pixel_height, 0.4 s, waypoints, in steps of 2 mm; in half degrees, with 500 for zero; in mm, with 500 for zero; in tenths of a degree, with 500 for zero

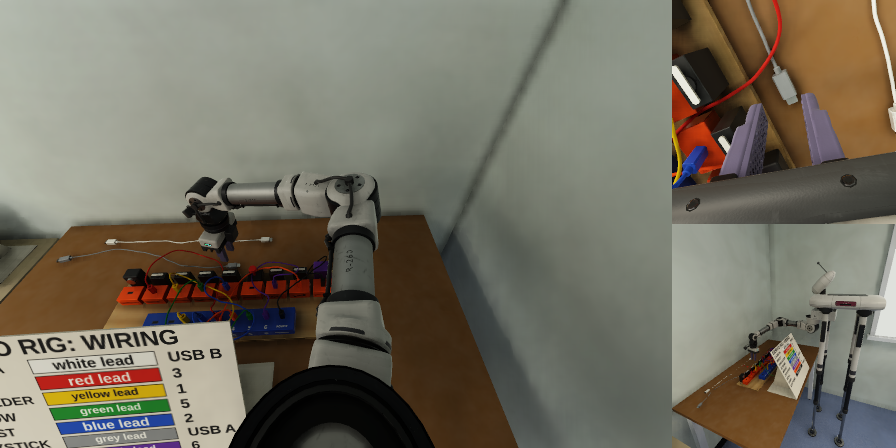R -322 607 465, -8 100 1, 14 0 99, 30. Base. Camera 1482, 0 72 69, 100 0 0

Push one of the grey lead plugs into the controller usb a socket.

R229262410492499446500 B500500500
